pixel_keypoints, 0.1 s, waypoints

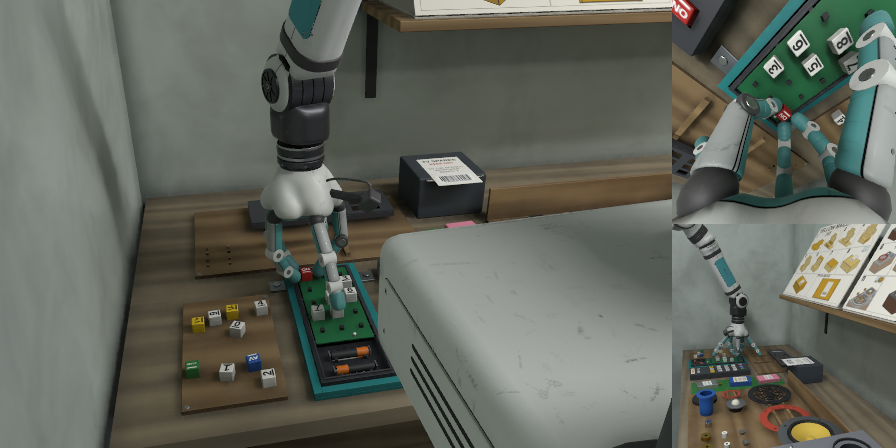R -43 59 832, 1 90 43, -99 6 -10, 19, tips 0 -18 147, 104 -33 137, 10 14 147, -10 15 146, -107 -35 135. Base. Camera 1289, 0 -89 -46

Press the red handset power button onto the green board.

R465430493483553494451555493t500500499i509497492m500501500r500500500l494499495 B500500500
